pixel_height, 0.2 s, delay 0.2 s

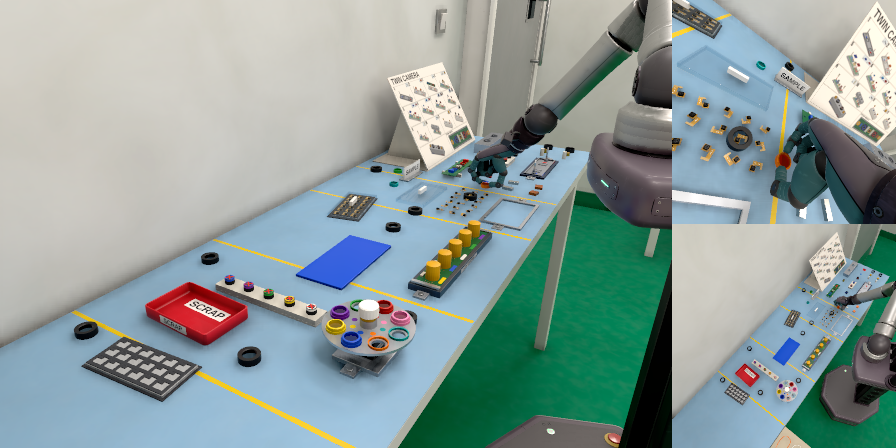R 407 502 1383, -2 100 2, -69 -3 72, 11, tips 17 28 107, 18 64 108, 7 43 69, -10 40 61, -21 40 55. Base. Camera 517, 0 41 91, 100 0 0

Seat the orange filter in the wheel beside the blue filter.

R486158098500491500489t500504497i501494498m500500496r500500497l500501497
